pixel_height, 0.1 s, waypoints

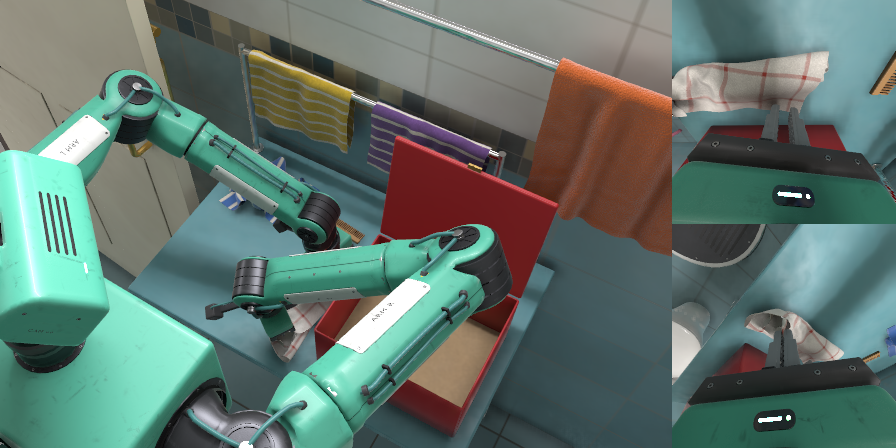R -125 1264 659, 11 98 17, -42 -11 90, 2. L -28 1291 755, 11 99 -8, 67 -2 74, 15. Base. Camera 1328, -1 82 57, 100 1 0

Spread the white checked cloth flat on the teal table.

R279322065501500499502 L332285033504500506523 B500499500
